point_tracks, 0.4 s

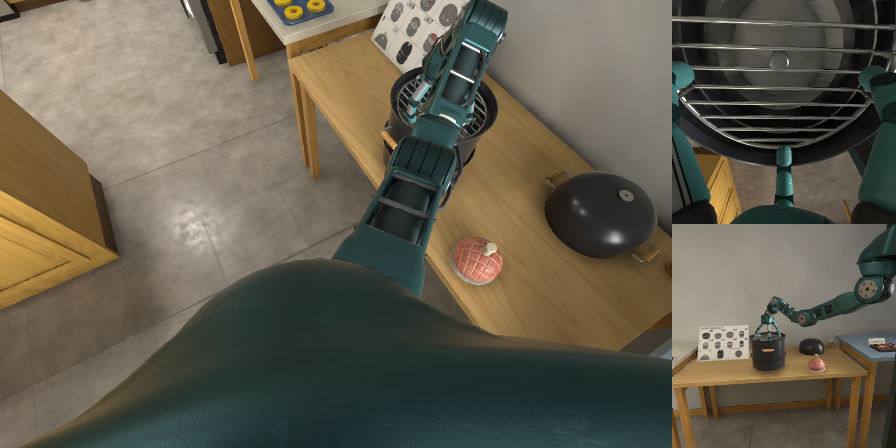R 227 -277 731, 1 45 90, 4 89 -45, 141, tips 0 -95 144, 74 43 150, -49 28 153. Base. Camera 776, 0 -45 -89
0: (446.8, 59.9, 0.623)
1: (424.9, 83.0, 0.766)
2: (437.0, 132.2, 0.695)
3: (0.000, -0.095, 0.144)
4: (0.074, 0.043, 0.150)
5: (-0.049, 0.028, 0.153)
base: (0.000, 0.000, 0.000)

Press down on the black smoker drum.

0: (442.9, 71.5, 0.645)
1: (422.3, 90.7, 0.790)
2: (434.1, 141.5, 0.716)
3: (0.000, -0.111, 0.134)
4: (0.092, 0.053, 0.139)
5: (-0.048, 0.028, 0.152)
